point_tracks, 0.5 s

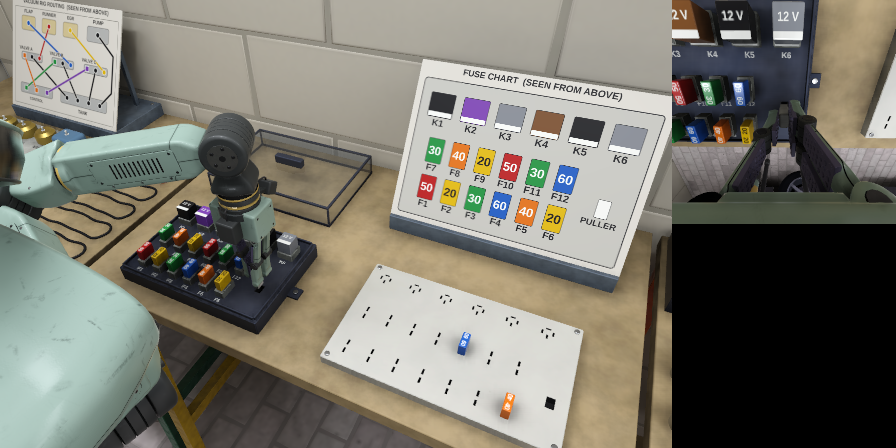R -138 77 857, 5 76 65, 89 26 -37, 11. Base. Camera 675, -5 -75 -65
0: (242.1, 213.8, 0.779)
1: (246.5, 265.4, 0.863)
2: (261.6, 270.8, 0.851)
base: (0.000, 0.000, 0.000)

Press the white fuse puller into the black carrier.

0: (243.1, 218.1, 0.783)
1: (250.0, 270.1, 0.865)
2: (259.7, 273.6, 0.857)
